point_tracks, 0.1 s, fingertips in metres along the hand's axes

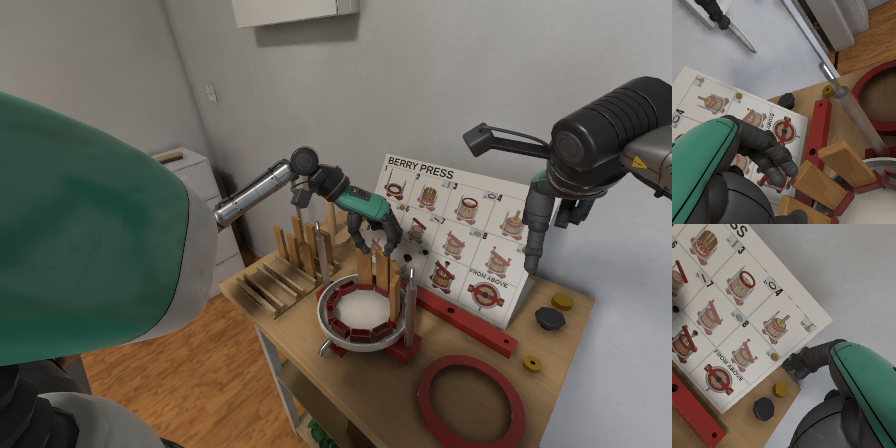R 285 22 444, 9 83 55, 48 -52 71, 96, tips 15 -12 123, 23 106 124, 6 106 125, -10 40 66, -21 39 60. L 81 49 615, 21 83 51, -95 5 31, 28, tips 15 -25 124, 24 -68 125, 7 -68 125, -10 -41 66, -22 -39 60. Base. Camera 580, -10 -83 -54
0: (556.6, 160.1, 0.379)
1: (530.5, 262.5, 0.403)
2: (532.5, 218.0, 0.485)
3 thumb: (0.015, -0.012, 0.123)
4 index: (0.023, 0.106, 0.124)
5 middle: (0.006, 0.106, 0.125)
6 ring: (-0.010, 0.040, 0.066)
7 little: (-0.021, 0.039, 0.060)
10: (365.6, 194.6, 0.554)
11: (363.5, 247.5, 0.623)
12: (387.1, 246.8, 0.608)
13 thumb: (0.015, -0.025, 0.124)
14 index: (0.024, -0.068, 0.125)
15 middle: (0.007, -0.068, 0.125)
16 ring: (-0.010, -0.041, 0.066)
17 little: (-0.022, -0.039, 0.060)
base: (0.000, 0.000, 0.000)

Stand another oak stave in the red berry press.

0: (556.8, 159.9, 0.378)
1: (530.8, 262.5, 0.403)
2: (532.7, 217.9, 0.485)
10: (354.7, 184.9, 0.576)
11: (353.7, 237.1, 0.644)
12: (376.3, 234.0, 0.636)
17 little: (-0.021, -0.039, 0.060)
